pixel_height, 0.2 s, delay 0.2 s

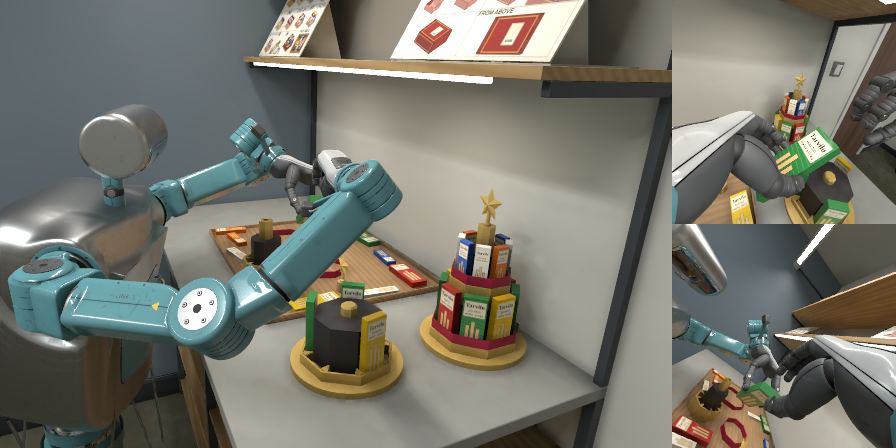R -19 231 867, -21 69 70, -18 -73 66, 36, tips 15 22 125, 22 72 126, 4 72 126. L -40 293 972, 23 66 -72, -94 -5 -34, 40, tips 15 -19 124, 21 -74 125, 4 -74 125. Base. Camera 568, 1 32 95, 100 -3 0

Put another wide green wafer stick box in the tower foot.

R316191332506497500499t500500500i500500500m500500500 L308206283498505494485t500490498i500506499m500504499 B500500500
